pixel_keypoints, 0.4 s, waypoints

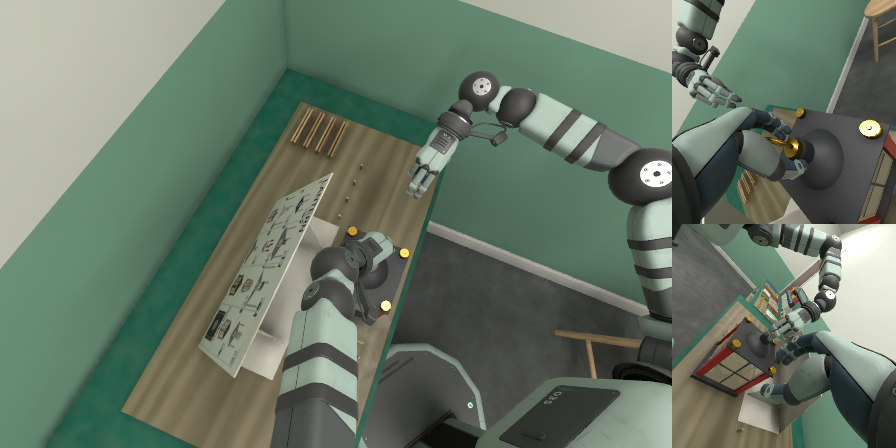R 171 -78 688, -27 58 77, -54 57 -62, 40, tips 12 13 104, 20 65 105, 5 65 105, -8 34 55. L 73 75 674, -3 34 94, -75 62 -25, 40, tips 13 -13 104, 20 -65 105, 5 -66 105, -9 -33 55. Base. Camera 880, 8 -38 -92

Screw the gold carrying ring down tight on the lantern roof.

R613374500587432497577452503t500500500i500500500m500500500r499500500 L548531499535578495535530505t500500500i500500500m500500500r500500499 B500500500
